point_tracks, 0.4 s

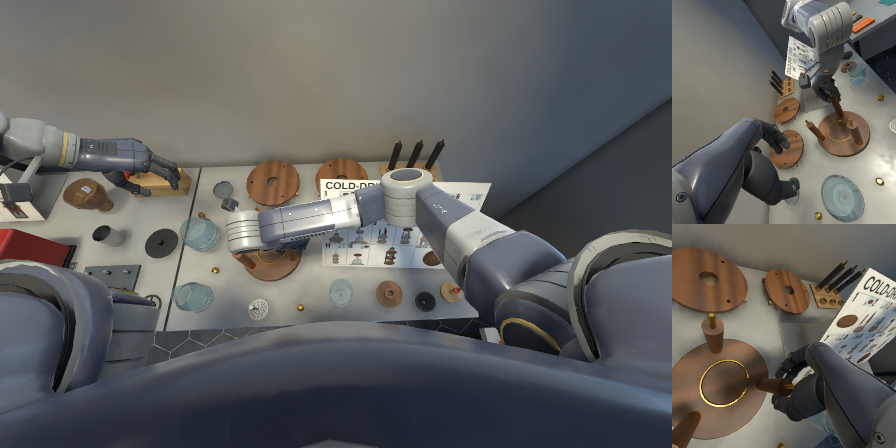R -133 62 665, -17 57 80, 65 -54 52, 19, tips 15 29 124, 24 64 125, 6 63 125, -10 43 56, -22 42 51. L -388 -82 531, 5 39 92, -92 37 -11, 44, tips 15 -17 124, 24 -76 125, 6 -76 125, -10 -41 66, -21 -39 60. Base. Head -3 66. Camera 766, 0 -41 -91
0: (287.1, 220.2, 0.568)
1: (280.9, 249.7, 0.655)
2: (291.8, 241.2, 0.675)
3: (0.015, 0.029, 0.124)
4: (0.024, 0.064, 0.125)
5: (0.006, 0.063, 0.125)
6: (-0.010, 0.043, 0.056)
7: (-0.022, 0.042, 0.051)
10: (108.6, 149.4, 0.421)
11: (143.5, 191.0, 0.528)
12: (172.8, 180.7, 0.535)
13: (0.015, -0.017, 0.124)
14: (0.024, -0.076, 0.125)
15: (0.006, -0.076, 0.125)
16: (-0.010, -0.041, 0.066)
17: (-0.021, -0.039, 0.060)
base: (0.000, 0.000, 0.000)
head: (-0.051, 1.150)

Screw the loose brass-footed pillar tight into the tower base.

0: (286.1, 219.0, 0.569)
1: (280.6, 250.4, 0.652)
2: (291.7, 239.9, 0.677)
3: (0.014, 0.026, 0.124)
4: (0.024, 0.067, 0.125)
5: (0.006, 0.067, 0.125)
6: (-0.011, 0.042, 0.056)
10: (108.5, 149.6, 0.421)
11: (143.3, 191.1, 0.528)
12: (172.6, 180.8, 0.535)
13: (0.015, -0.016, 0.124)
16: (-0.010, -0.040, 0.066)
17: (-0.021, -0.039, 0.059)
